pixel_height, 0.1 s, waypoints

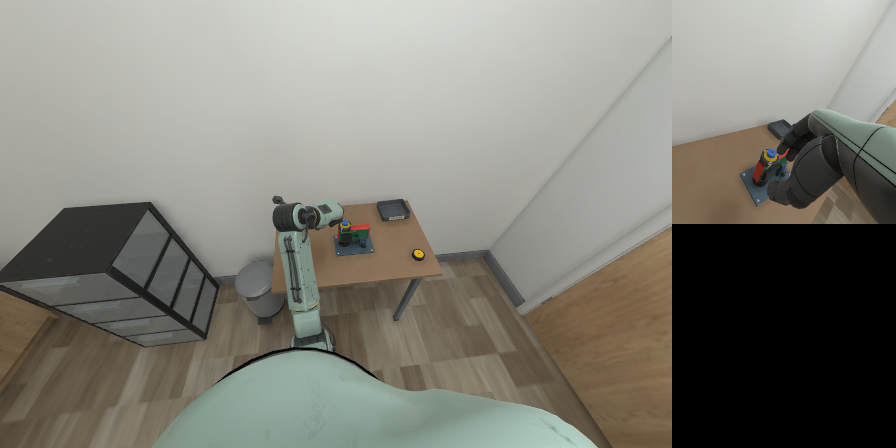R -38 592 552, -3 94 33, 77 -18 61, 43, tips 20 24 149, 30 86 150, 8 86 150, -14 48 80. Base. Head -26 48. Camera 863, 0 74 67, 100 0 0

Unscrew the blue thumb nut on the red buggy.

R330216263505523504479t501510498i500495499m500495498r500500498
